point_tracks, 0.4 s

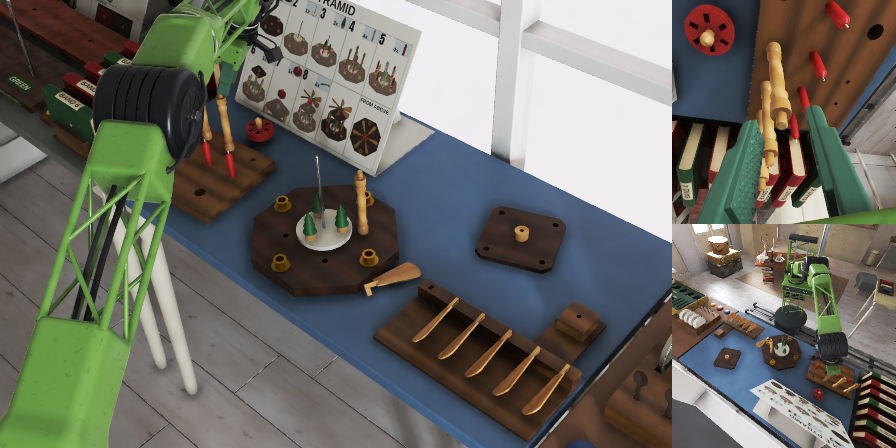R -214 -267 1778, -27 66 71, -22 67 -71, 34. Base. Camera 1950, -6 -73 -68
0: (236.6, 36.8, 1.694)
1: (229.2, 78.4, 1.797)
2: (220.7, 94.1, 1.759)
base: (0.000, 0.000, 0.000)

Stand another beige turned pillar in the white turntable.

0: (234.8, 35.8, 1.696)
1: (227.2, 76.8, 1.801)
2: (218.4, 92.5, 1.762)
